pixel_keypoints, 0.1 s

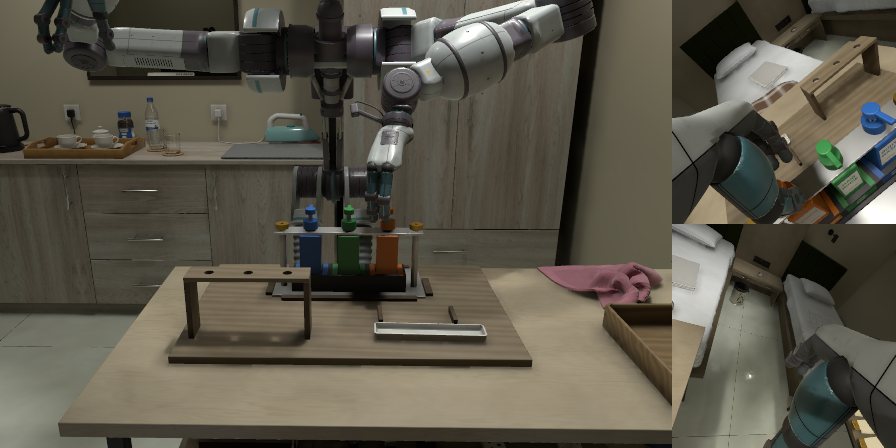R -533 -381 1214, 1 95 31, -44 28 -86, 119, tips 21 -14 152, 30 130 154, 6 130 155. L 93 -32 1186, 0 95 32, 20 -32 93, 37, tips 28 -32 153, 33 -89 155, 9 -90 154. Base. Camera 535, 0 -95 -31

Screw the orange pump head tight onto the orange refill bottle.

R241141500274228500221229500t500500500m500500500 L547391501548470504543484496t490510501i500500500 B500500500
